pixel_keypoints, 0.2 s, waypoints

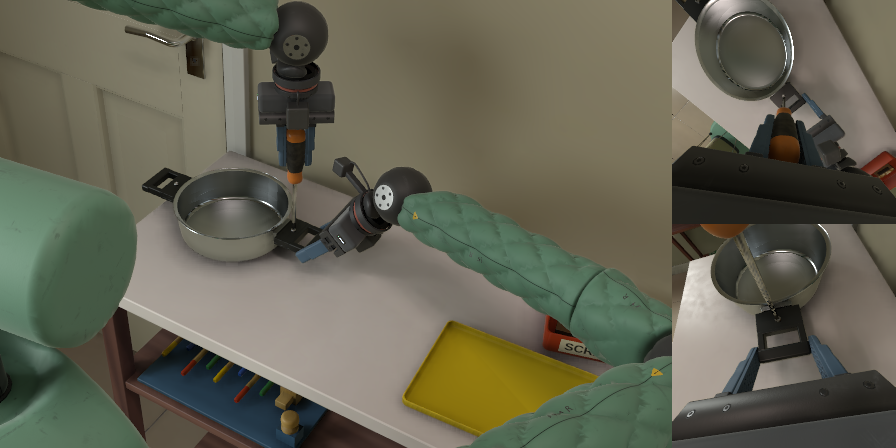R -32 30 1444, -63 34 70, 49 -53 70, 66. L -63 -105 1362, -4 78 63, 99 -3 11, 28. Base. Camera 972, 4 -78 -62

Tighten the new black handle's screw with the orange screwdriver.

R527488500468545502491508498 L460296500465395501453401499
